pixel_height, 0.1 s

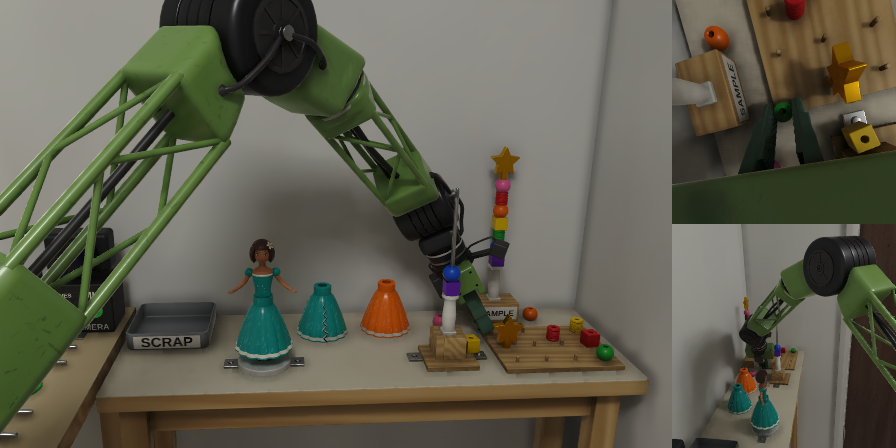R 260 460 981, 49 87 2, 5 0 -100, 19. Base. Camera 465, 0 27 96, 100 -1 0

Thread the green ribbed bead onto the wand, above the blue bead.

R484322012500500500496 B500500500
